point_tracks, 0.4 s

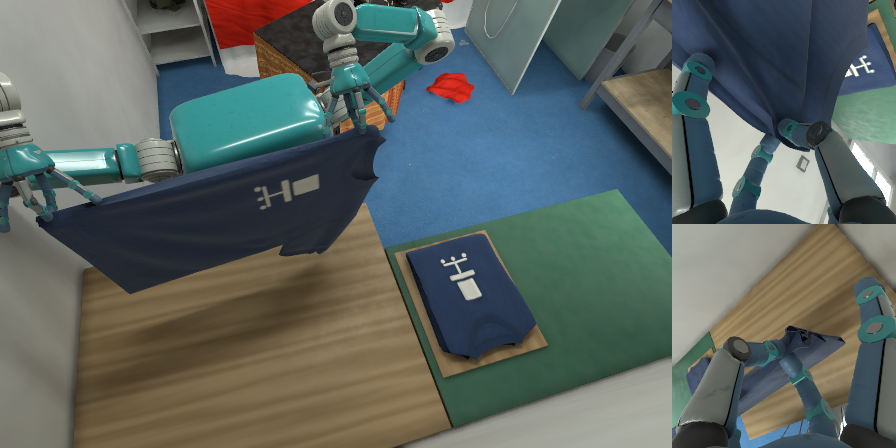R -527 -17 697, 24 92 32, -27 -26 93, 0, tips 0 -8 121, 75 0 122, 0 4 119, -84 0 118. L 50 -207 813, 25 92 31, -26 -25 93, 1, tips 0 2 122, 75 0 122, 0 -12 124, -75 0 122. Base. Camera 1132, 0 -50 -86
0: (15.3, 149.9, 0.658)
1: (46.2, 215.0, 0.687)
2: (51.0, 212.5, 0.706)
3: (0.000, -0.008, 0.121)
4: (0.075, 0.000, 0.122)
5: (0.000, 0.004, 0.119)
6: (-0.084, 0.000, 0.118)
10: (344.9, 68.3, 0.776)
11: (356.9, 126.6, 0.823)
12: (360.1, 126.7, 0.803)
13: (0.000, 0.002, 0.122)
14: (0.075, 0.000, 0.122)
15: (0.000, -0.012, 0.124)
16: (-0.075, 0.000, 0.122)
base: (0.000, 0.000, 0.000)

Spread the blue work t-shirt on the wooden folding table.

0: (15.3, 148.4, 0.660)
1: (46.1, 213.3, 0.689)
2: (50.9, 210.8, 0.708)
3: (0.000, 0.018, 0.099)
4: (0.076, 0.000, 0.122)
5: (0.000, -0.028, 0.087)
10: (344.1, 66.8, 0.777)
11: (356.3, 125.1, 0.823)
12: (359.2, 125.1, 0.805)
13: (0.000, -0.027, 0.095)
15: (0.000, 0.030, 0.081)
16: (-0.076, 0.000, 0.122)
